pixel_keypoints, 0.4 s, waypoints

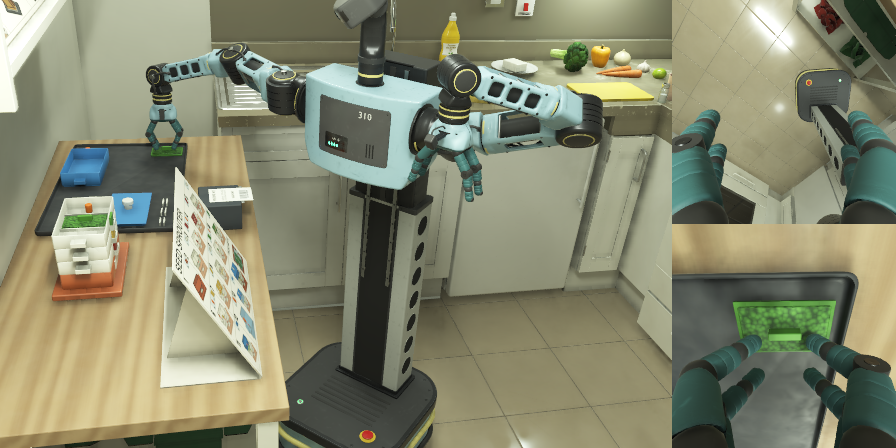R -544 -255 2220, -2 92 38, 99 -3 14, 39, tips 19 -28 131, 19 28 131, -19 27 131, -19 -27 131. L 220 -84 1400, -4 87 49, -79 -33 52, 112, tips 19 66 131, 19 -66 131, -19 -66 131, -19 66 131. Base. Camera 927, 4 -87 -49

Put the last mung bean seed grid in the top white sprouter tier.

R327329502323384502338384502t500503500i500497500m500498500r500502500 L614353500 B500500500
